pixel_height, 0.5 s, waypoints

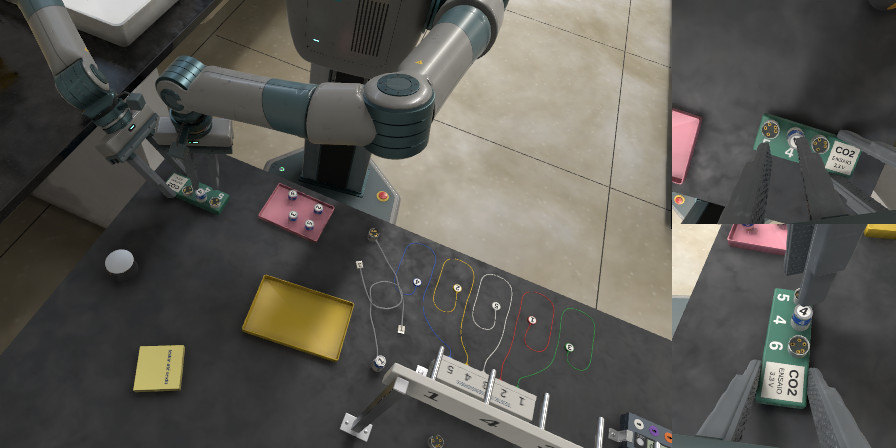R -252 854 603, 56 80 -23, -38 0 -92, 49. L -178 795 568, 0 100 0, -100 0 -6, 27. Base. Camera 874, 10 85 52, 99 -12 0

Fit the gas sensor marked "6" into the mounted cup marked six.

R176182017500500500490 L274176091500431500500 B500500500
